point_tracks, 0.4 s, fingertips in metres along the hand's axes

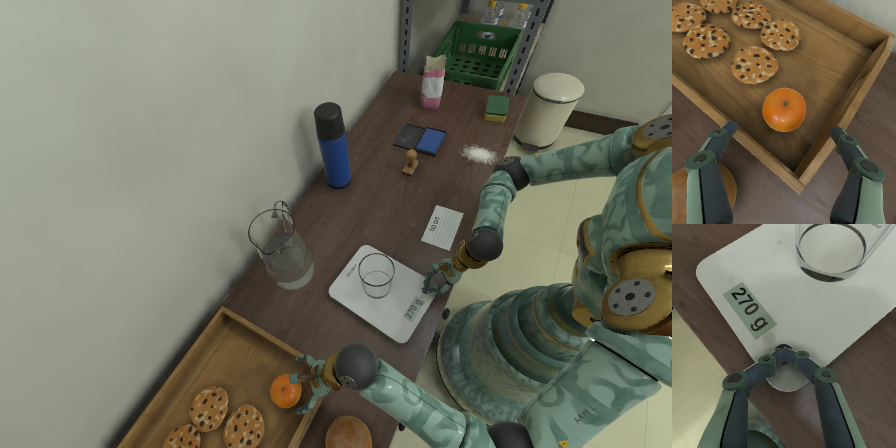R 215 150 749, -50 62 60, -31 -78 55, 0, tips 0 -4 96, 0 2 96. L -69 304 604, -58 50 64, -9 -83 55, 74, tips 0 43 96, 0 -42 97. Camera 757, -12 -55 -83
0: (464.4, 258.4, 0.676)
1: (428.6, 290.7, 0.743)
2: (424.6, 283.2, 0.754)
3 thumb: (0.000, -0.004, 0.096)
4 index: (0.000, 0.002, 0.096)
10: (335.6, 371.4, 0.526)
11: (297.8, 357.6, 0.629)
12: (299.4, 412.5, 0.578)
13 thumb: (0.000, 0.043, 0.096)
14 index: (0.000, -0.042, 0.097)

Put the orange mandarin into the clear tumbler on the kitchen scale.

0: (468.9, 251.6, 0.655)
1: (431.6, 285.5, 0.722)
2: (427.5, 277.8, 0.733)
3 thumb: (0.000, 0.012, 0.087)
4 index: (0.000, -0.022, 0.080)
10: (335.6, 371.4, 0.526)
11: (297.8, 357.6, 0.629)
12: (299.4, 412.5, 0.577)
14 index: (0.000, -0.043, 0.096)
